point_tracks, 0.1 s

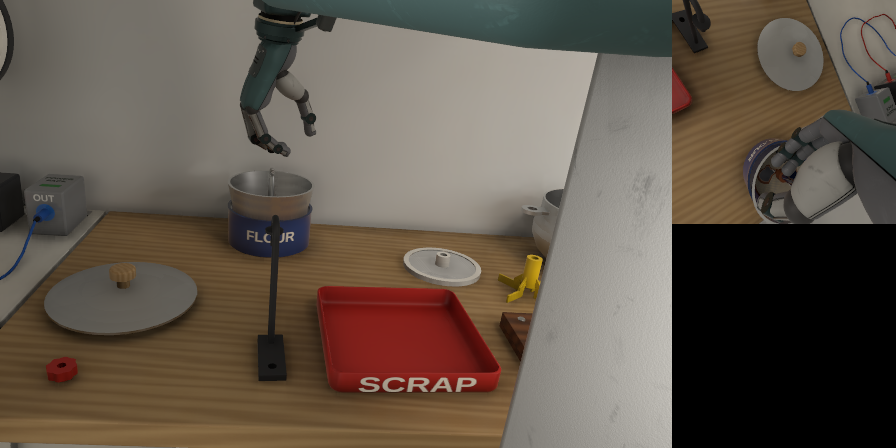R -60 -126 805, 43 66 61, -83 56 -2, 30, tips 16 24 125, 23 69 126, 6 70 125. Camera 384, 9 -93 -37
0: (249.8, 66.9, 0.731)
1: (308.0, 126.2, 0.806)
2: (279.2, 145.7, 0.805)
3: (0.016, 0.024, 0.125)
4: (0.023, 0.069, 0.126)
5: (0.006, 0.070, 0.125)

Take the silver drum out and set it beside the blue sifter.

0: (232.5, 74.0, 0.728)
1: (287.0, 128.7, 0.816)
2: (261.4, 150.9, 0.806)
3: (0.016, 0.025, 0.125)
